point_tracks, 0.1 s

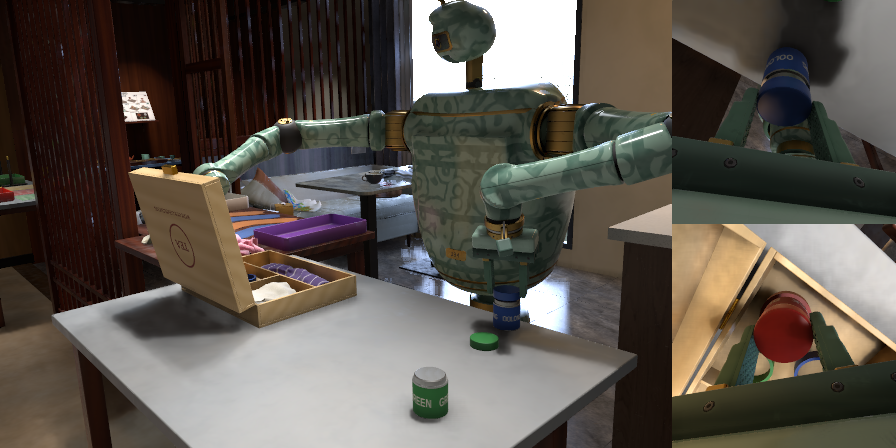R -321 103 1391, -9 98 20, 3 -20 98, 50. L 328 123 1076, 16 90 40, -87 -6 49, 50. Base. Camera 437, -5 -98 -21
0: (207.8, 217.0, 1.367)
1: (201.7, 268.2, 1.357)
2: (209.0, 260.7, 1.425)
10: (503.6, 231.1, 1.028)
11: (487.7, 285.0, 1.093)
12: (524.9, 289.4, 1.059)
base: (0.000, 0.000, 0.000)

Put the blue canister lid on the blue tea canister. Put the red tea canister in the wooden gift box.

0: (208.1, 218.6, 1.368)
1: (202.4, 269.2, 1.363)
2: (208.6, 262.7, 1.421)
10: (503.6, 231.1, 1.028)
11: (490.2, 285.2, 1.091)
12: (522.2, 289.0, 1.062)
